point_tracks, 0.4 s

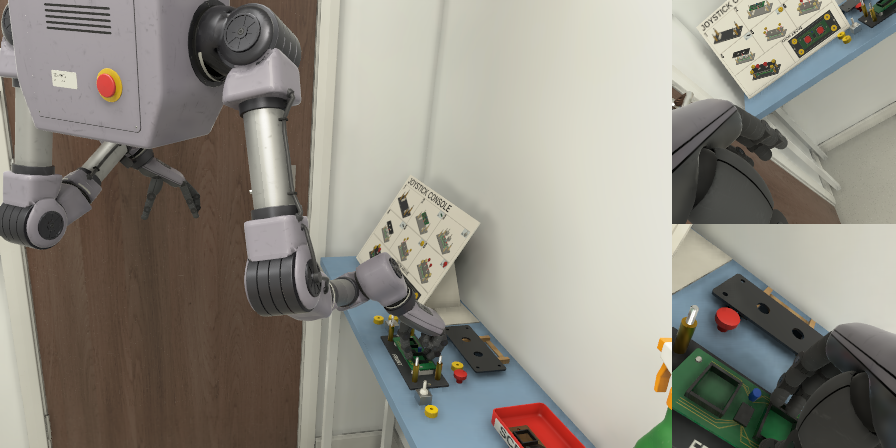R 174 269 1195, -5 93 37, 97 -4 23, 27, tips 15 26 124, 22 68 126, 5 68 126, -12 43 57, -28 40 51. L -400 -25 1379, -6 94 34, -94 7 -34, 96, tips 15 12 123, 26 -105 124, 5 -106 125, -16 -106 122, -40 -102 103. Base. Camera 1484, 6 -94 -34
0: (423.9, 301.2, 1.150)
1: (407.3, 352.5, 1.189)
2: (428.2, 350.4, 1.200)
3: (0.015, 0.026, 0.124)
4: (0.022, 0.068, 0.126)
5: (0.005, 0.068, 0.126)
6: (-0.012, 0.043, 0.057)
7: (-0.028, 0.040, 0.051)
10: (167.6, 164.1, 1.339)
11: (144.5, 213.9, 1.359)
12: (194.2, 211.1, 1.399)
13: (0.015, 0.012, 0.123)
14: (0.026, -0.105, 0.124)
15: (0.005, -0.106, 0.125)
16: (-0.016, -0.106, 0.122)
17: (-0.040, -0.102, 0.103)
base: (0.000, 0.000, 0.000)

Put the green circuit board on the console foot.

0: (423.7, 303.6, 1.152)
1: (406.7, 354.7, 1.191)
2: (428.4, 352.5, 1.202)
3: (0.015, 0.025, 0.124)
4: (0.022, 0.069, 0.126)
5: (0.005, 0.069, 0.126)
6: (-0.012, 0.043, 0.056)
7: (-0.027, 0.040, 0.052)
